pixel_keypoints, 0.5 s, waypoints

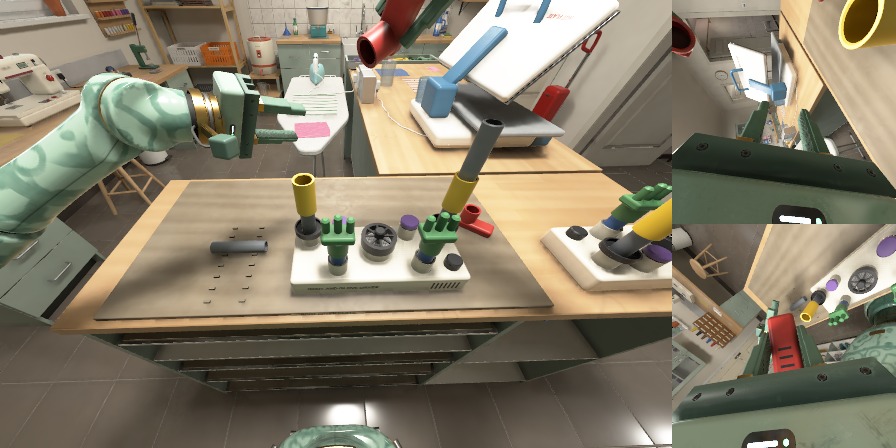R 76 -247 272, -62 47 63, 65 76 7, 36. L -74 -175 390, 80 -20 57, -39 55 74, 42. Base. Camera 430, 0 -69 -72

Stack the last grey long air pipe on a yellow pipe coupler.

R761073243605214452640246466 L364405658424434651437431668 B500500500
